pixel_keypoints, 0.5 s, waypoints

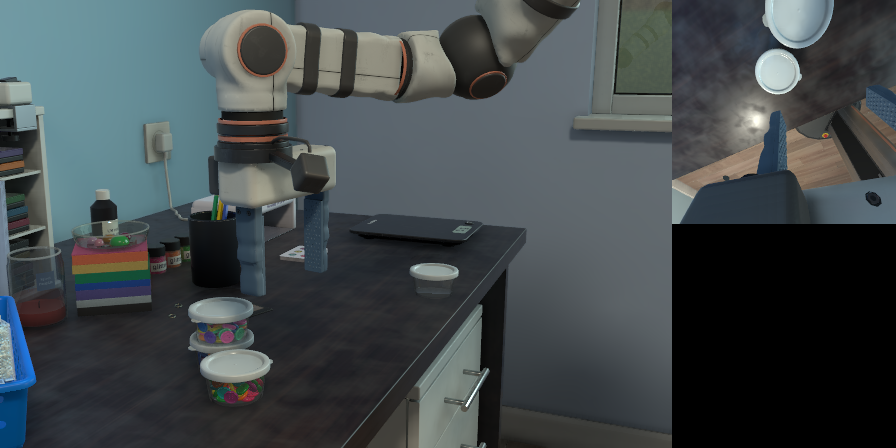R -73 52 704, 0 98 21, 58 -18 80, 85. Camera 1074, 0 -98 -21

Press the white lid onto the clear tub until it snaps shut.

done
